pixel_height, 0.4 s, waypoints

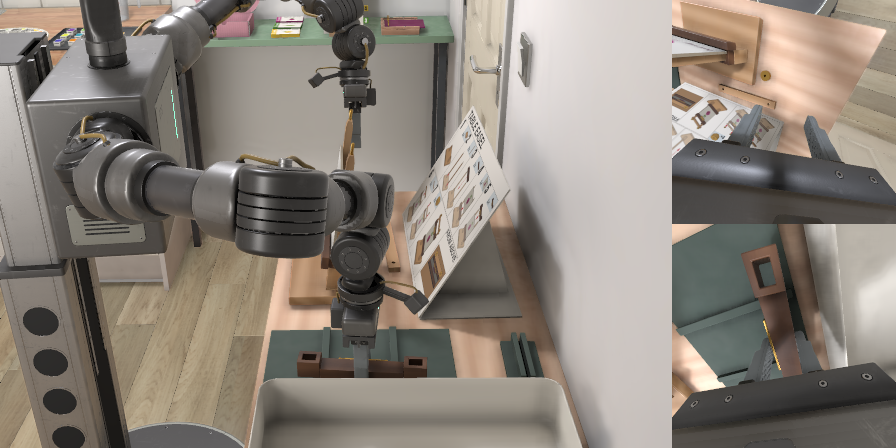R 19 785 1014, 0 100 0, -12 0 -99, 32. L 24 675 1648, 0 94 -34, -1 34 94, 60. Base. Camera 840, -1 47 88, 100 3 0

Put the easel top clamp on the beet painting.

R375286150499450506490 L355141165 B500500500
